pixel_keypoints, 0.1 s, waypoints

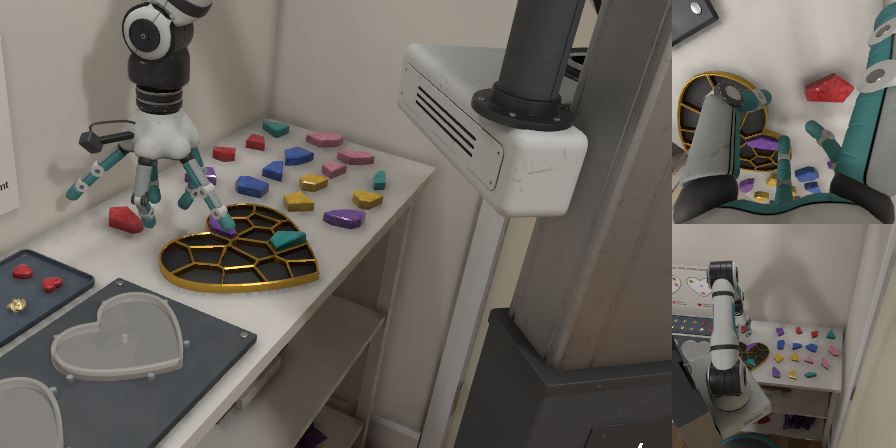R -251 -26 973, -11 87 48, 19 -46 87, 59, tips 0 -37 147, 112 -36 130, 22 30 147, -22 30 147, -112 -36 130. Base. Camera 535, 12 -87 -48

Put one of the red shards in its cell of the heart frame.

R299356500294492500308455501t500500500i501500499m500501500r500500500l499500499 B500500500
